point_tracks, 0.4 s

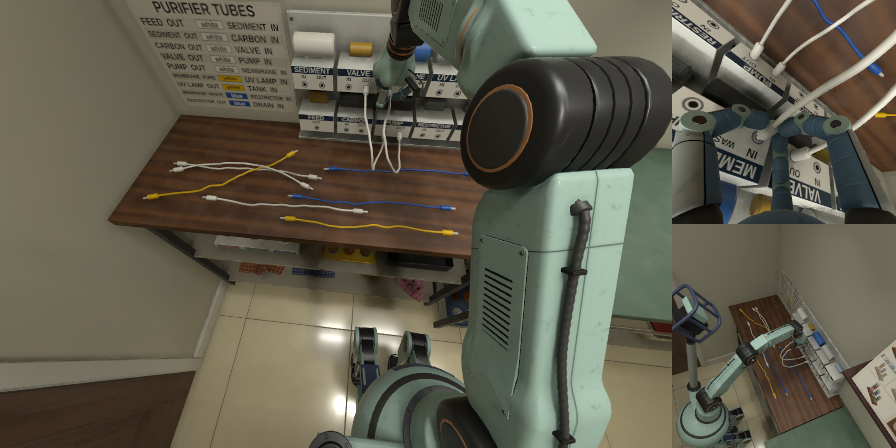R 130 -337 622, -2 17 99, -100 6 -3, 8, tips 0 -26 131, 3 -1 132, -7 -1 131. Base. Head 6 60. Camera 565, 0 -50 -87
0: (395.2, 60.4, 0.504)
1: (388.0, 98.6, 0.623)
2: (377.8, 99.1, 0.622)
3: (0.000, -0.026, 0.131)
4: (0.003, -0.001, 0.132)
5: (-0.007, -0.001, 0.131)
base: (0.000, 0.000, 0.000)
head: (0.098, 1.052)

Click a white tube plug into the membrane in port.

0: (395.3, 59.2, 0.507)
1: (389.7, 97.3, 0.626)
2: (376.3, 97.9, 0.625)
3: (0.000, -0.015, 0.126)
4: (-0.015, -0.009, 0.113)
5: (0.015, -0.008, 0.112)
head: (0.098, 1.050)
